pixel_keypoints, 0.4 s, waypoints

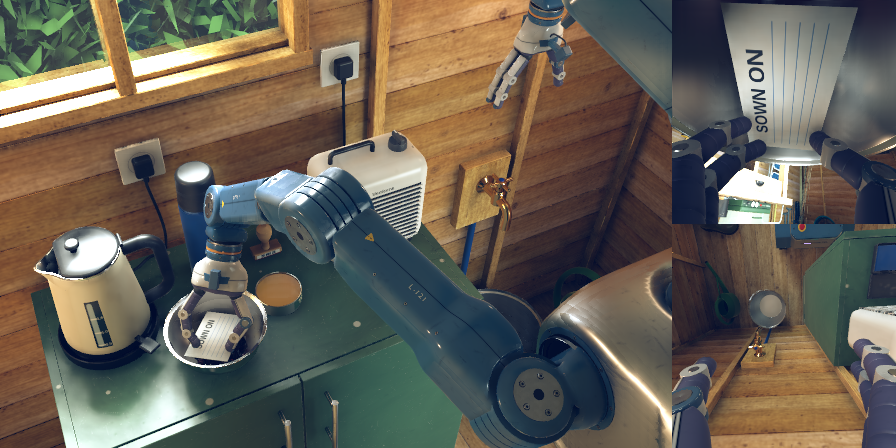R 364 -258 1351, -1 71 71, -90 30 -31, 126, tips 0 -75 146, 12 74 147, -12 74 147. L -213 199 1220, -15 97 18, 98 17 -10, 47, tips 0 33 145, 12 -39 147, -12 -24 145. Camera 1077, 0 -72 -70

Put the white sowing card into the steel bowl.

R702213500719283500657311500 L385571500400677499352664501t500509500i500499499m500485502
